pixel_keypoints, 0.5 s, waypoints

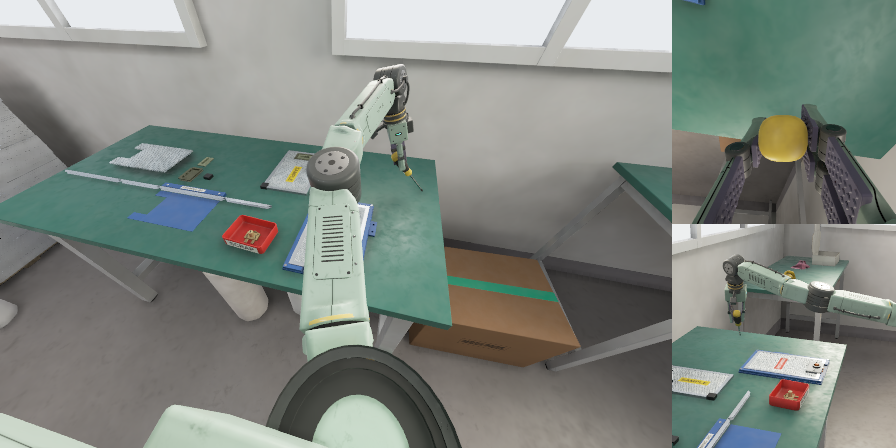R 217 -208 751, 31 66 69, 3 -73 68, 31. Base. Head 13 47. Camera 531, 0 -68 -73

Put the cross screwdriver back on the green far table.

R549376549549429555548419543 B500500500
